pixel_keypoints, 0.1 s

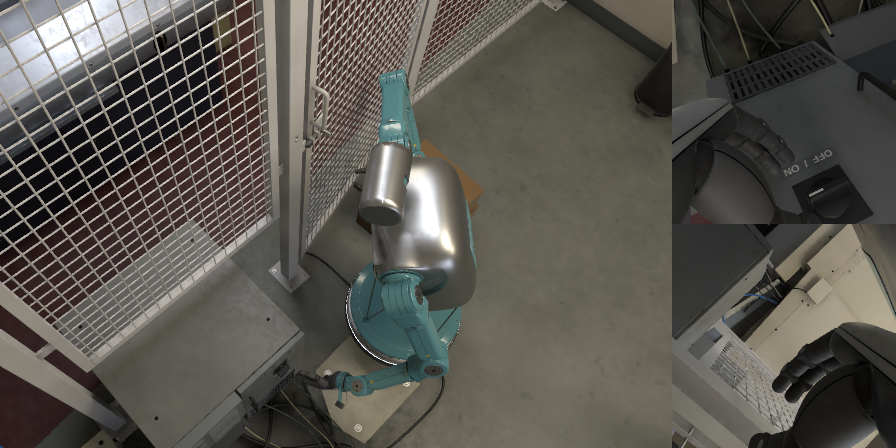R 77 -159 2110, -99 -12 -9, -7 88 -46, 40, tips 15 19 124, 21 74 125, 4 75 125. L -116 517 2061, -94 -35 1, 14 -40 -90, 50, tips 15 -15 124, 21 -79 126, 4 -80 125. Camera 2516, 7 -45 -89

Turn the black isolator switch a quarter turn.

R554438500521422499520440501t500500500i500500500m500500500 L504747489472726487471731491t500500500i500500500m500500500
